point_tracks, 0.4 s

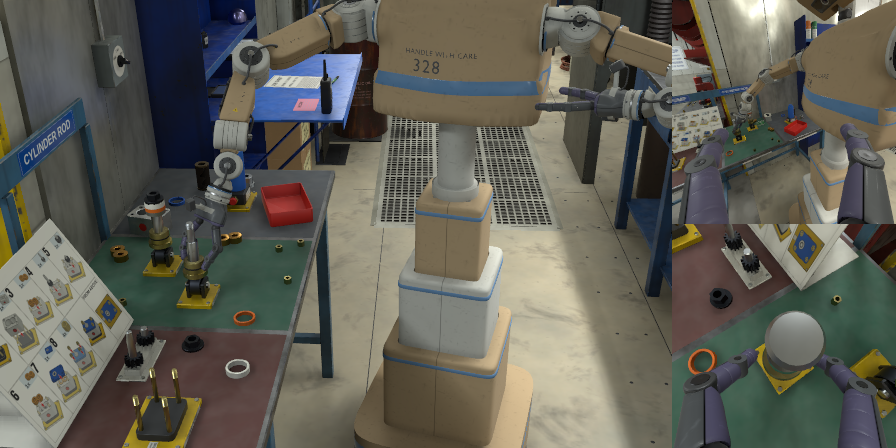R -333 84 1837, -34 94 4, -73 -30 61, 61, tips 0 -39 145, 0 38 146. L 460 -264 1634, -83 -16 53, 55 -35 76, 126, tips 0 75 146, 0 -74 147. Base. Camera 1013, -3 -89 -46
0: (211.2, 210.8, 1.831)
1: (205.0, 264.0, 1.812)
2: (183.7, 252.9, 1.861)
3: (0.000, -0.039, 0.145)
4: (0.000, 0.038, 0.146)
10: (611.4, 102.2, 1.571)
11: (564.4, 90.0, 1.689)
12: (541.2, 105.7, 1.578)
13: (0.000, 0.075, 0.146)
14: (0.000, -0.074, 0.147)
base: (0.000, 0.000, 0.000)

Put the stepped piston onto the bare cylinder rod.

0: (214.8, 188.3, 1.813)
1: (209.1, 241.3, 1.797)
2: (189.1, 232.9, 1.836)
3: (0.000, -0.035, 0.145)
4: (0.000, 0.035, 0.146)
10: (611.6, 102.2, 1.571)
11: (564.5, 90.0, 1.689)
12: (541.4, 105.6, 1.578)
